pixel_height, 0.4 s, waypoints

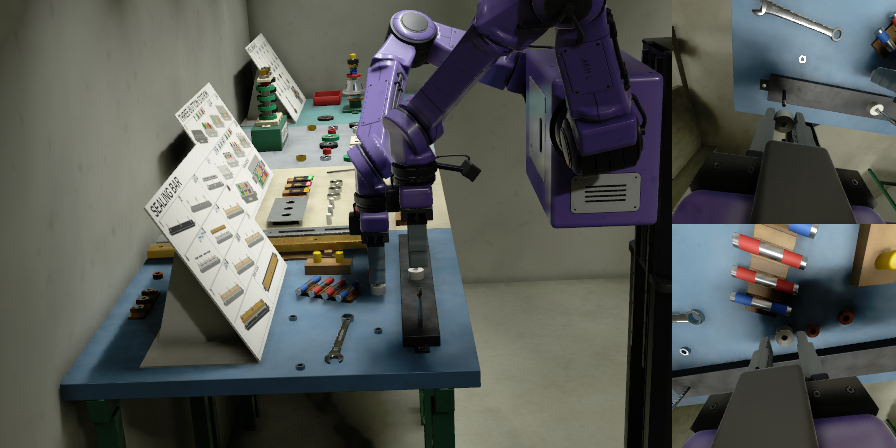R 36 616 1578, 0 100 0, 5 0 100, 36. L 97 513 1377, 0 100 1, 5 -1 100, 27. Base. Camera 655, -2 31 95, 100 6 0

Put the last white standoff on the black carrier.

R377284015500500500500 L417255143500500500495 B500500500
